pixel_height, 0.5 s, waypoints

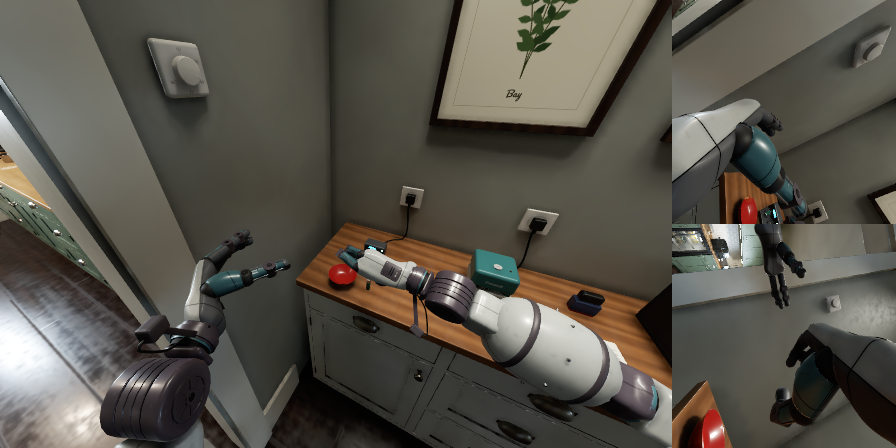R 44 416 468, -44 42 79, -76 -64 -8, 25, tips 24 27 133, 25 90 135, 8 54 93. L -156 297 361, 67 -8 74, 74 -4 -68, 119, tips 21 13 152, 30 -130 154, 6 -130 154. Camera 607, 0 54 84, 100 0 0

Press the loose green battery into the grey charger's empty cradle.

R360256166526515451501t500500500i500499500m500500500 L260250311500500500500
